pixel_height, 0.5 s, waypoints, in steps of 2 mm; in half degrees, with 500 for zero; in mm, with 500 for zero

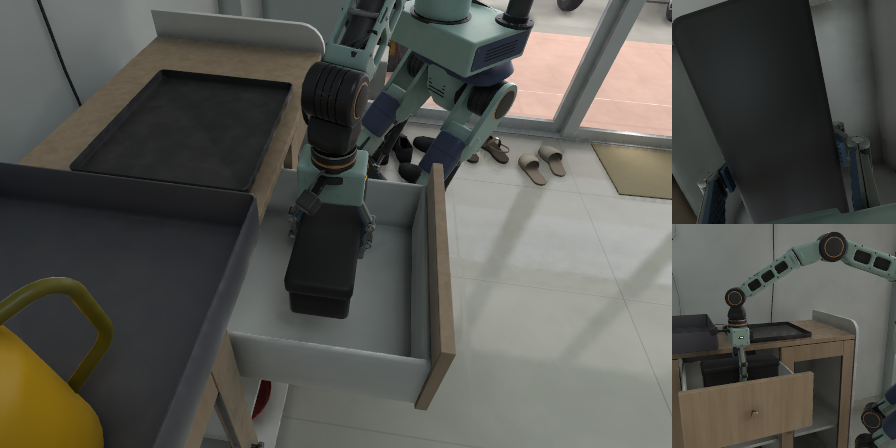R 13 537 473, 1 100 0, -99 1 14, 95. Camera 1258, 3 72 70, 100 -4 0

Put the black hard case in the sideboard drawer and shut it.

R325272320499500500490
